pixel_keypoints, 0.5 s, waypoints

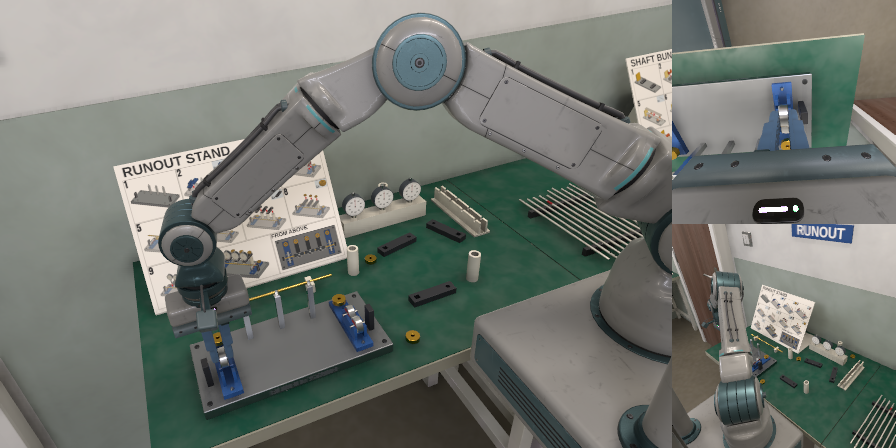R -179 197 765, 6 83 55, -92 25 -29, 11. Base. Camera 668, -6 -83 -55

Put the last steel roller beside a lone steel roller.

R371603503393688500380694504 B500500500
